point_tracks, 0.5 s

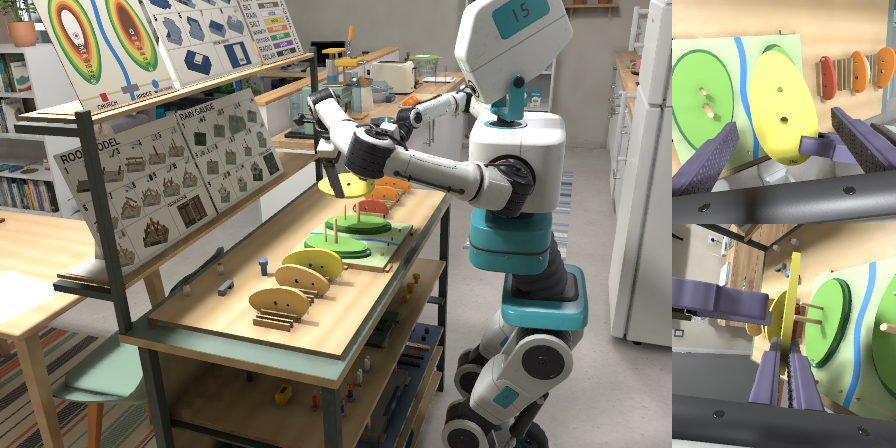R 80 -124 1647, -53 72 -45, 22 62 75, 9. L 25 -128 1619, 22 62 75, 26 -78 57, 114. Base. Camera 1574, -4 -93 -38
0: (385.4, 148.9, 1.700)
1: (363.1, 174.4, 1.636)
2: (365.0, 181.5, 1.658)
10: (334.7, 144.0, 1.528)
11: (350.5, 158.1, 1.656)
12: (338.0, 194.5, 1.581)
base: (0.000, 0.000, 0.000)

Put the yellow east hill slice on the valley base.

0: (385.4, 148.8, 1.700)
1: (363.4, 175.4, 1.639)
2: (364.7, 180.3, 1.654)
10: (339.5, 150.9, 1.547)
11: (353.2, 164.7, 1.676)
12: (344.0, 200.7, 1.597)
